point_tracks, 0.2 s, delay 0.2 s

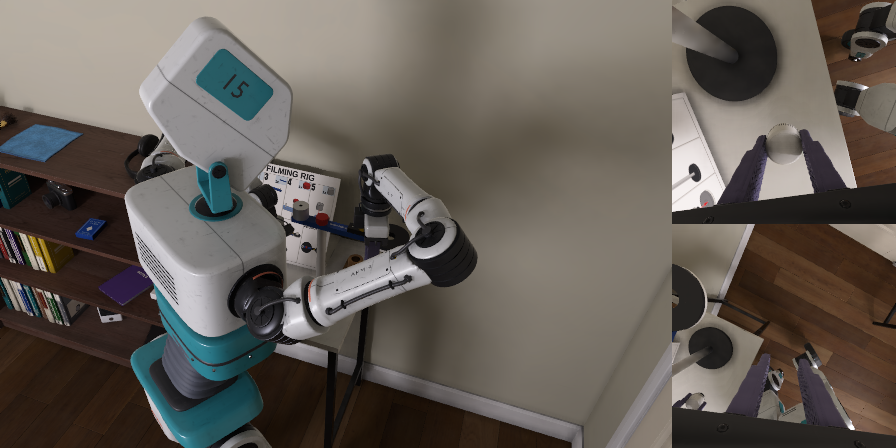R 77 99 1248, -4 79 61, -1 61 -79, 39. L -199 137 1603, -3 79 61, -46 53 -71, 44. Base. Camera 1929, 4 -79 -61
0: (373.6, 224.8, 1.175)
1: (368.6, 258.2, 1.272)
2: (369.7, 275.8, 1.225)
10: (264.4, 238.3, 1.529)
11: (260.1, 276.9, 1.580)
12: (272.2, 263.8, 1.626)
base: (0.000, 0.000, 0.000)

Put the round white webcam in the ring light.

0: (373.4, 224.7, 1.175)
1: (368.5, 258.0, 1.272)
2: (369.6, 275.6, 1.225)
10: (263.9, 205.9, 1.476)
11: (260.5, 246.1, 1.530)
12: (270.9, 235.3, 1.569)
